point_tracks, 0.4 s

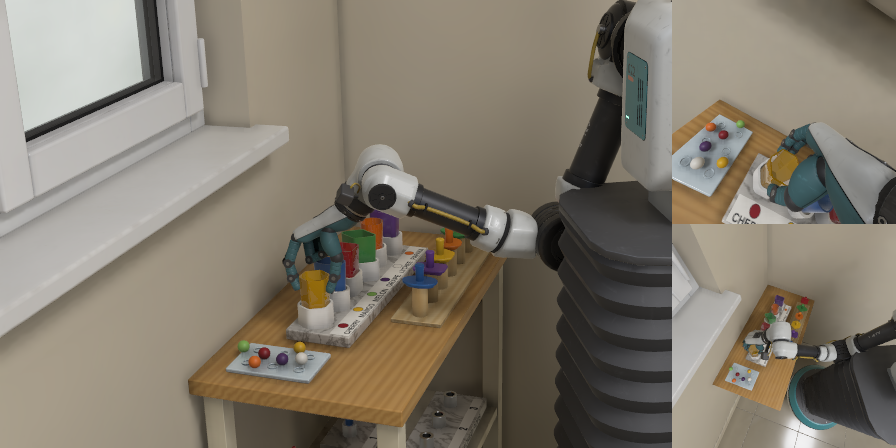R -38 99 1827, -3 98 18, -93 -10 37, 41, tips 16 16 124, 24 73 125, 6 73 125, -10 43 56, -22 42 51. Base. Camera 809, -5 -94 -34
0: (314.1, 211.3, 1.805)
1: (329.2, 284.4, 1.815)
2: (295.5, 280.1, 1.838)
3: (0.016, 0.016, 0.124)
4: (0.024, 0.073, 0.125)
5: (0.006, 0.073, 0.125)
6: (-0.010, 0.043, 0.056)
7: (-0.022, 0.042, 0.051)
base: (0.000, 0.000, 0.000)

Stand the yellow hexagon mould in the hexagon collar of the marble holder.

0: (313.3, 204.0, 1.799)
1: (333.0, 277.8, 1.808)
2: (290.4, 272.6, 1.836)
3: (0.015, 0.009, 0.124)
4: (0.024, 0.082, 0.125)
5: (0.006, 0.082, 0.125)
6: (-0.010, 0.042, 0.060)
7: (-0.022, 0.041, 0.053)
